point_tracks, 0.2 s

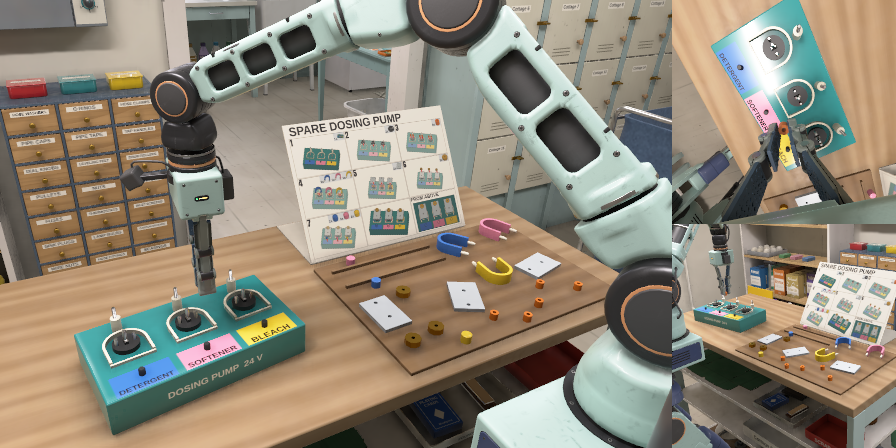R -198 81 841, -2 89 46, -40 -43 81, 14. Base. Camera 635, 3 -88 -46
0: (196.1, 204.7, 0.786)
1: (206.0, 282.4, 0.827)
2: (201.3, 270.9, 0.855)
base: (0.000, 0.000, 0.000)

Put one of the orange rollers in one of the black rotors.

0: (148.7, 208.0, 0.764)
1: (160.5, 284.7, 0.812)
2: (157.3, 277.8, 0.827)
